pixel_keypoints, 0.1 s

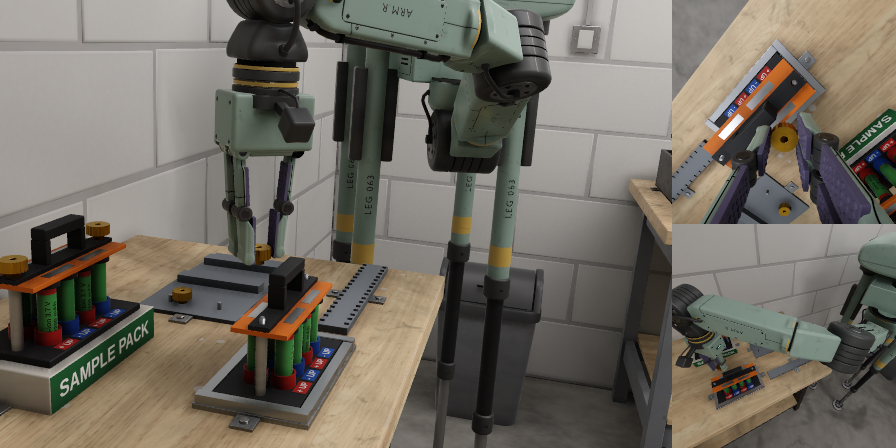R -77 16 736, -7 97 25, -88 6 -48, 24. Base. Camera 1165, 6 -97 -25

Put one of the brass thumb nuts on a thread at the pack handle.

R433344464441523469415533458 B500500500
